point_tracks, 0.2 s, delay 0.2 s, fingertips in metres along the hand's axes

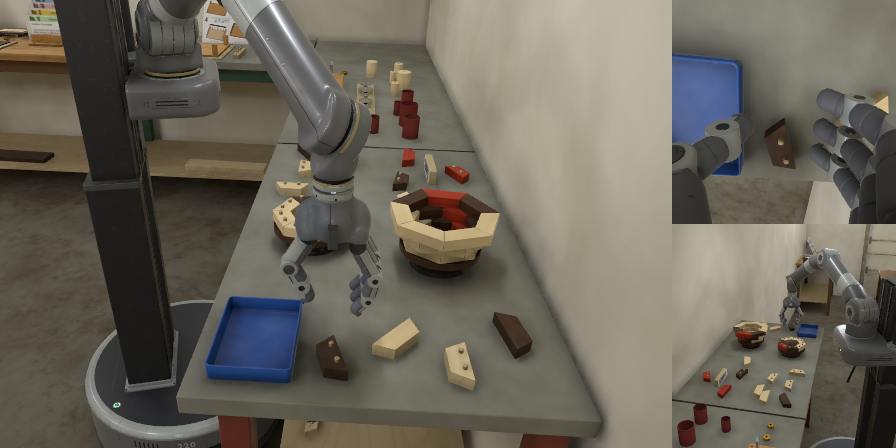R -5 108 864, -1 86 50, 100 1 0, 57, tips 0 -41 176, 30 38 178, 0 39 179, -30 38 178. Base. Camera 610, 3 -87 -49
0: (332.2, 225.7, 0.804)
1: (307.9, 289.6, 0.864)
2: (355.4, 290.0, 0.864)
3 thumb: (0.000, -0.041, 0.176)
4 index: (0.030, 0.038, 0.178)
5 middle: (0.000, 0.039, 0.179)
6 ring: (-0.030, 0.038, 0.178)
base: (0.000, 0.000, 0.000)

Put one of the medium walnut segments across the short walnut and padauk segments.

0: (333.7, 258.4, 0.758)
1: (307.8, 327.6, 0.809)
2: (356.6, 320.6, 0.825)
